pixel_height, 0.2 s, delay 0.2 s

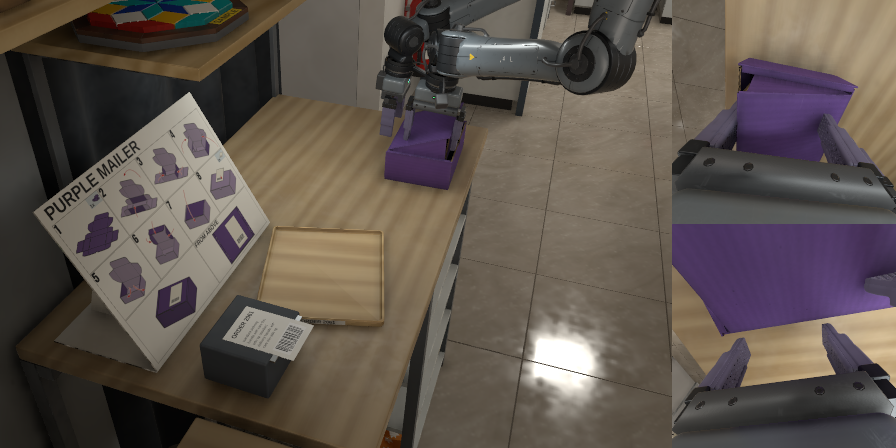R 140 695 1396, -7 100 2, -30 0 -95, 94. L 217 677 1277, -7 100 2, -95 -7 30, 94. Base. Camera 771, 1 58 81, 100 -1 0

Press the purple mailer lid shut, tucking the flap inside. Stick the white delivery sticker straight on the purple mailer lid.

R392120075500500500500 L432138094500501501500 B500500500
